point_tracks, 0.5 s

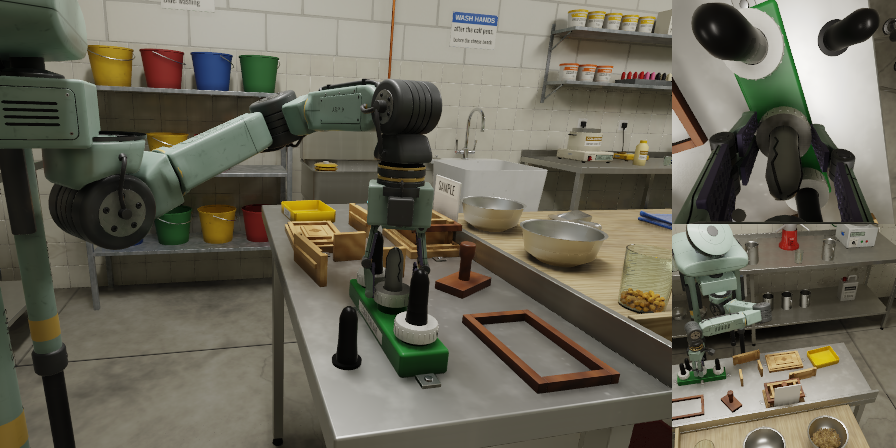R 82 88 626, -3 97 25, -99 -6 8, 52. Base. Camera 1193, 4 -97 -26
0: (398.1, 202.4, 0.595)
1: (417.9, 286.5, 0.623)
2: (366.9, 283.1, 0.629)
base: (0.000, 0.000, 0.000)

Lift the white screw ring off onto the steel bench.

0: (397.5, 201.4, 0.596)
1: (399.8, 276.8, 0.653)
2: (382.1, 291.1, 0.600)
